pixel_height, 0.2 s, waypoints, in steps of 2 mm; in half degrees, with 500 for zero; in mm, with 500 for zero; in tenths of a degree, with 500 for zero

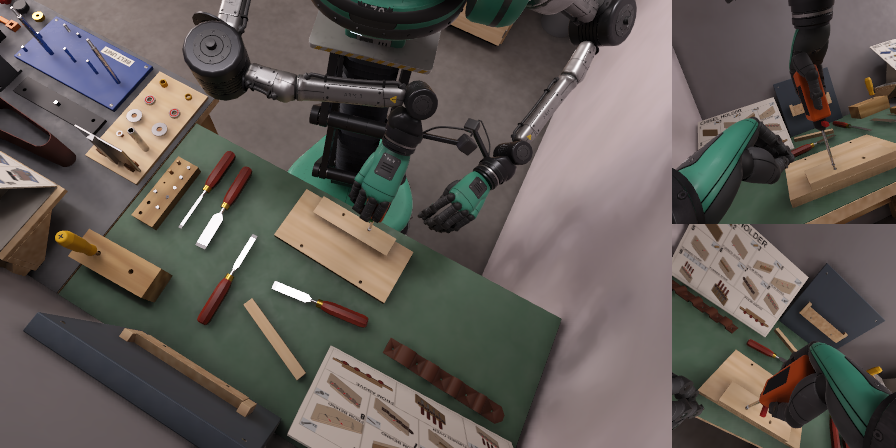R 111 718 285, -3 100 -9, -49 -9 -87, 36, tips 14 15 124, 19 66 125, 3 66 125, -14 63 121, -28 61 109. L 221 787 296, -65 69 -30, 38 64 67, 0, tips 13 -49 121, 22 -49 125, 3 -49 124, -13 -51 122, -28 -53 110. Base. Camera 1732, 3 94 33, 100 -4 0

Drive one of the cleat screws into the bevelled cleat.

R378207505500500500486t501539489i501474490m501484492r501493497l500500500 L425215472500501500500t507469480i496521488m501510494r500499500l500500500 B500499500
